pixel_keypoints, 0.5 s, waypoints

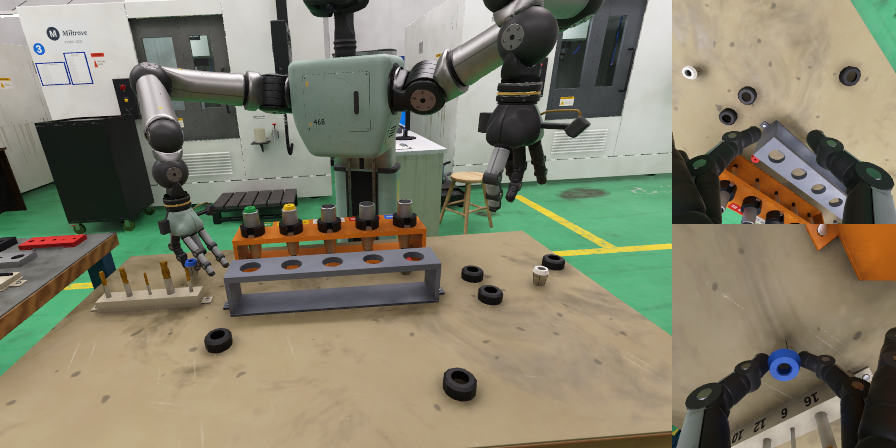R -365 99 905, 6 93 36, 88 12 -46, 24, tips 0 -22 145, 23 95 135, 0 20 146, -23 95 135. L 277 -46 592, 4 93 37, -72 28 -63, 44, tips 0 32 145, 23 -103 129, 0 -30 147, -23 -99 132. Base. Camera 450, -5 -93 -36

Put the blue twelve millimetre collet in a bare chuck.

R370446461374516458383519465t500512495i500492506m500480492r500486508 L676345502658463503673451498t500499501i500500501m500500500r500495495 B500500500
